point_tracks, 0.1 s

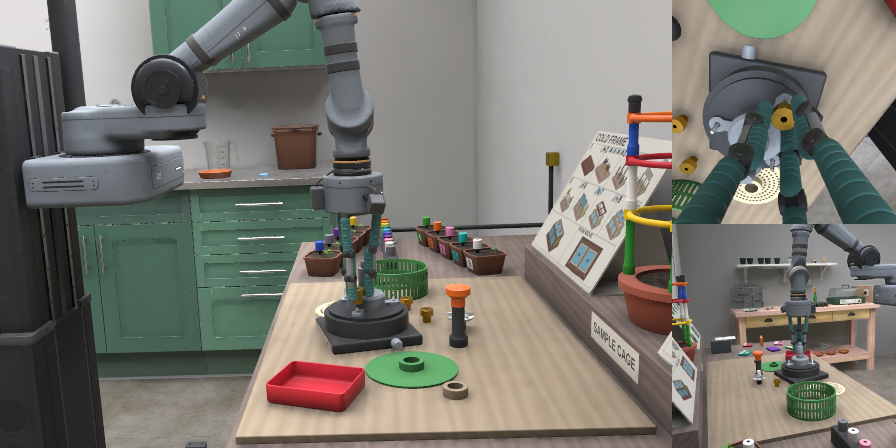R 37 112 1202, 5 98 18, -42 18 -89, 24. Base. Camera 439, -4 -98 -18
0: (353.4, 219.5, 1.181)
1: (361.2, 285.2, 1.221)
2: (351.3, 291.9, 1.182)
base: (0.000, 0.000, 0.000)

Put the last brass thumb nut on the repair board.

0: (352.6, 205.5, 1.175)
1: (361.7, 272.5, 1.212)
2: (349.2, 277.8, 1.181)
